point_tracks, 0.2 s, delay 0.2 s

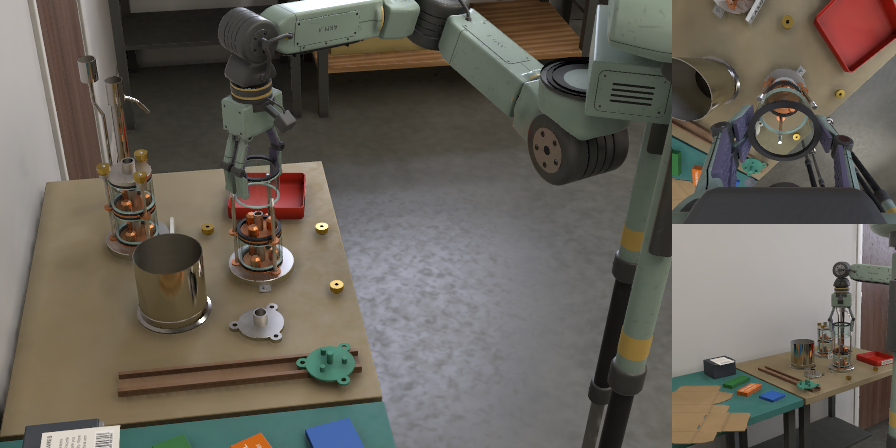R -129 -78 1592, 0 82 57, 68 -42 61, 74. Base. Camera 1026, 0 -82 -57
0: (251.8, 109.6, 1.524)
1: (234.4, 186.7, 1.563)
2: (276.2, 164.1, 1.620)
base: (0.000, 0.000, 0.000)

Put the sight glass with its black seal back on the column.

0: (252.9, 136.0, 1.551)
1: (236.8, 210.2, 1.592)
2: (275.3, 188.7, 1.645)
